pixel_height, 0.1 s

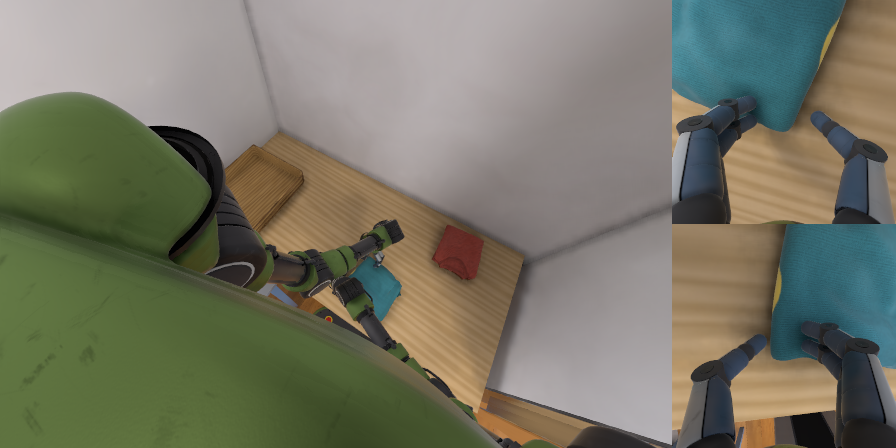R 46 959 212, 28 94 20, 86 -16 -48, 38, tips 0 -28 145, 12 27 146, -12 27 147. L 140 958 313, 3 96 -27, -86 16 48, 59, tips 0 39 145, 12 -38 146, -12 -38 147. Base. Camera 991, 0 89 45, 100 0 0

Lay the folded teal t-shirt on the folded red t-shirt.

R346282024499500499501t500500500i500500500m500500500 L367259025501500501501t500500500i500500500m500500500 B500500500
